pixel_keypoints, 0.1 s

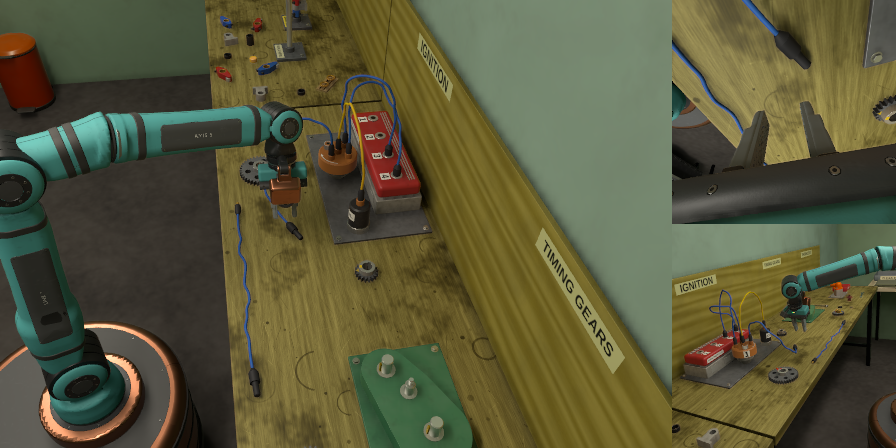R -124 -29 1369, 1 88 47, 99 -8 13, 35. Camera 1884, 3 -71 -71

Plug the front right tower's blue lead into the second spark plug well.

R443410519438483508459477512
